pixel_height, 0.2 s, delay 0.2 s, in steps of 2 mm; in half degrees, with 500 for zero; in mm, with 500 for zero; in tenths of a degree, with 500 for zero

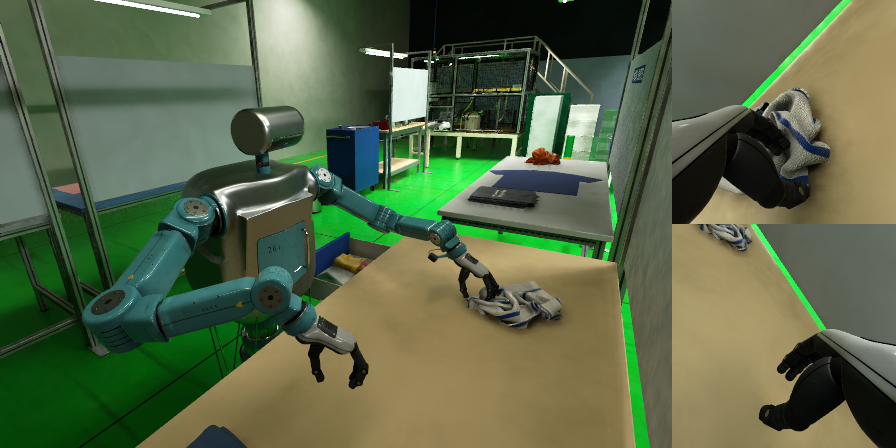R -15 512 554, 0 100 0, 99 0 -11, 47, tips 15 16 124, 21 78 125, 4 78 125. L 421 609 986, 11 99 -8, -80 14 59, 50, tips 15 -14 124, 21 -79 125, 4 -80 125. Base. Camera 1435, -1 34 94, 100 3 0

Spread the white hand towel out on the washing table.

R336376462500500500499t500500500i500500500m500500500 L476298407500500500499t499501500i500499500m501501500 B500500500
